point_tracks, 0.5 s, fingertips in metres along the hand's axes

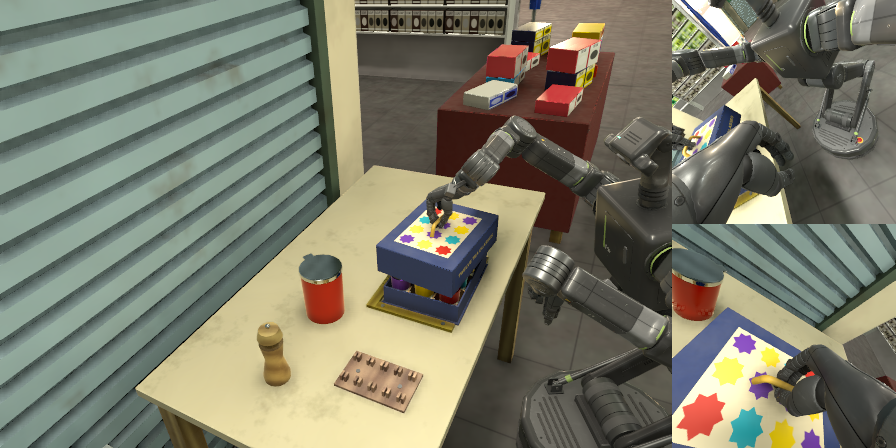R 291 -2 1404, 8 85 52, -71 -32 63, 0, tips 16 42 123, 24 53 124, 6 50 125, -10 43 56, -22 42 51. L 467 200 1095, 8 85 53, -46 50 -73, 10, tips 14 -35 124, 24 -59 125, 6 -59 125, -10 -40 66, -22 -39 60. Base. Camera 970, -8 -85 -52
0: (439.9, 184.3, 1.341)
1: (441.7, 223.5, 1.398)
2: (435.7, 221.2, 1.410)
3 thumb: (0.016, 0.042, 0.123)
4 index: (0.024, 0.053, 0.124)
5 middle: (0.006, 0.050, 0.125)
6 ring: (-0.010, 0.043, 0.056)
7 little: (-0.022, 0.042, 0.051)
10: (557.2, 270.9, 1.031)
11: (547.6, 318.9, 1.084)
12: (549.6, 310.4, 1.105)
13 thumb: (0.014, -0.035, 0.124)
14 index: (0.024, -0.059, 0.125)
15 middle: (0.006, -0.059, 0.125)
16 ring: (-0.010, -0.040, 0.066)
17 little: (-0.022, -0.039, 0.060)
base: (0.000, 0.000, 0.000)

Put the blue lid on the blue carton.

0: (439.5, 195.4, 1.359)
1: (441.6, 233.6, 1.416)
2: (435.3, 231.6, 1.427)
3 thumb: (0.016, 0.047, 0.122)
4 index: (0.023, 0.051, 0.124)
5 middle: (0.005, 0.047, 0.123)
7 little: (-0.021, 0.042, 0.051)
10: (557.2, 270.8, 1.032)
11: (547.5, 318.9, 1.084)
12: (549.5, 310.3, 1.106)
14 index: (0.024, -0.060, 0.125)
17 little: (-0.021, -0.039, 0.060)
